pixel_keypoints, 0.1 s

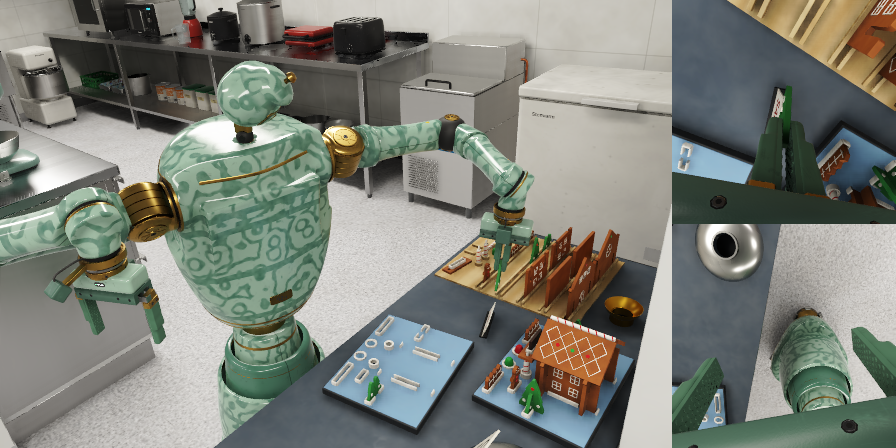R -344 175 912, 9 88 46, -95 -6 30, 110. L 392 98 1316, -1 90 44, 91 18 -37, 5. Base. Camera 871, -9 -88 -47

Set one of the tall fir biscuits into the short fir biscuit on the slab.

R272565500 L664500465663571466648568465 B500500500
